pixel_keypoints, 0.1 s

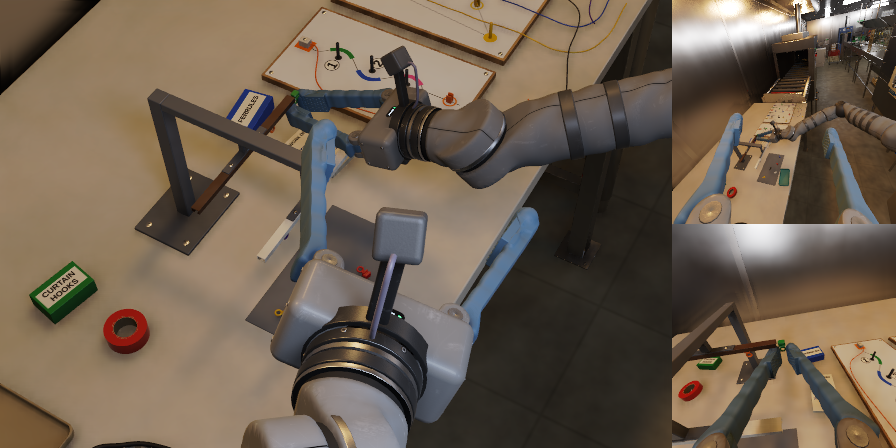R -42 -143 1338, -81 -22 54, 52 -69 50, 9. L 53 -21 691, 24 -61 76, 92 40 3, 124. Camera 1142, -5 -61 -79

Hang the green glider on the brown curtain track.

R543355499459338501467323498 L542637500
